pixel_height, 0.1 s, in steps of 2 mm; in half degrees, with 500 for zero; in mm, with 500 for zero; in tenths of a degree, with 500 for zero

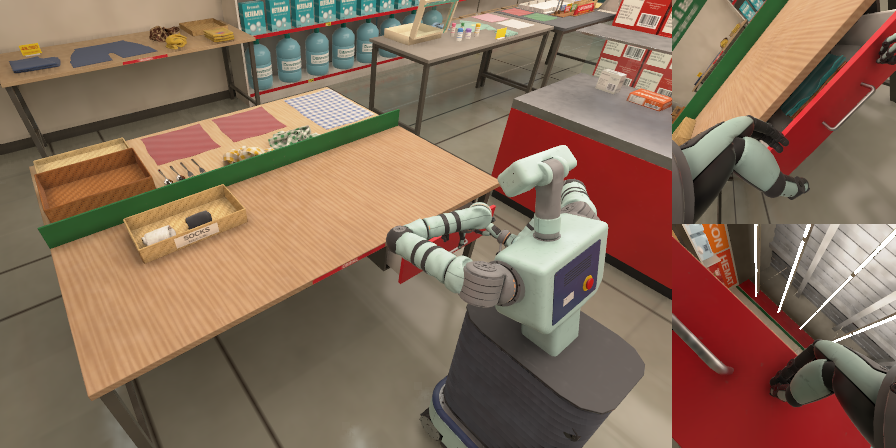R 605 1145 1344, -61 55 57, -40 -84 38, 0, tips 12 32 104, 18 40 105, 4 38 103. L 441 1018 1116, 6 100 -8, 58 -10 -81, 48, tips 13 -9 104, 17 -70 105, 4 -69 106. Base. Camera 1814, 0 64 77, 100 0 0

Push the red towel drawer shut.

R470226334500503500500t500504500i501501500m500502501 L452241398500500500499t500500500i501501501m500500500
